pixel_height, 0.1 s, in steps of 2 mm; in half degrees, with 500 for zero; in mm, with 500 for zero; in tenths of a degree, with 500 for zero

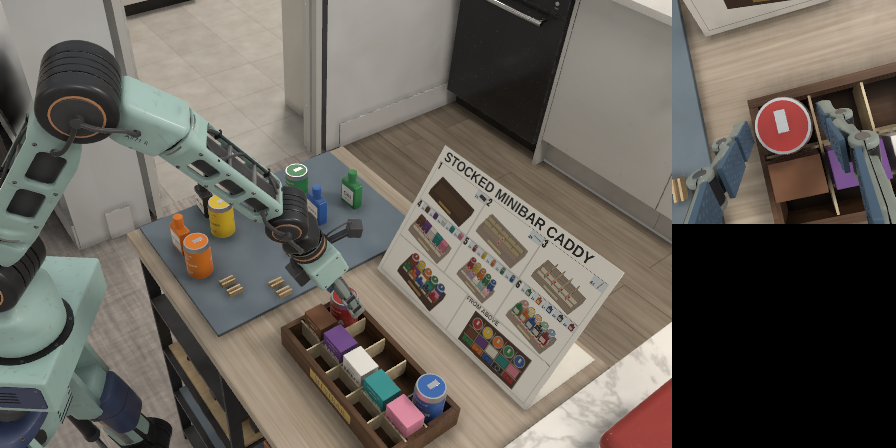R 31 925 826, 33 91 24, 59 0 -81, 65. Base. Camera 1909, 1 67 74, 100 -2 0

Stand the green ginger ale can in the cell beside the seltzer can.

R341294492500500500505 B500500500
